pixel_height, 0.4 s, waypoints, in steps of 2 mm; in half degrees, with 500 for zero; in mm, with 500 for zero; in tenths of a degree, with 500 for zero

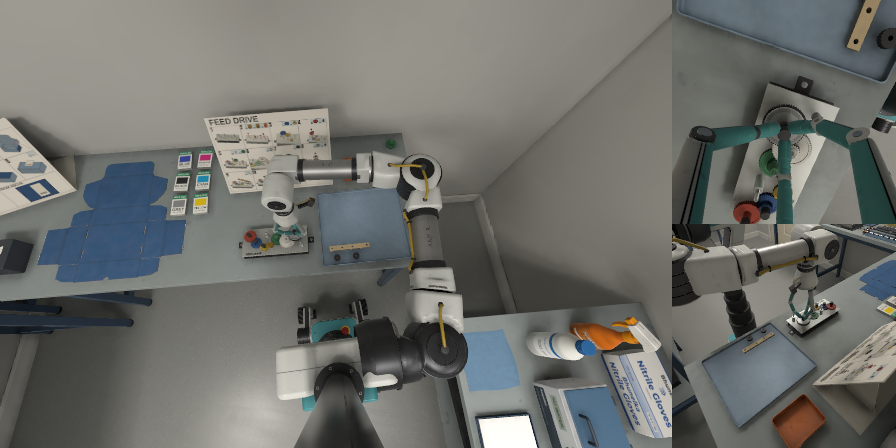R -151 911 324, 0 100 0, -11 0 -99, 10, tips 0 -11 199, 10 5 199, -10 7 199. Base. Camera 1790, 0 93 36, 100 0 0

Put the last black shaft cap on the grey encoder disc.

R293230440500500500501t500499500i501500500m499500500 B500500500
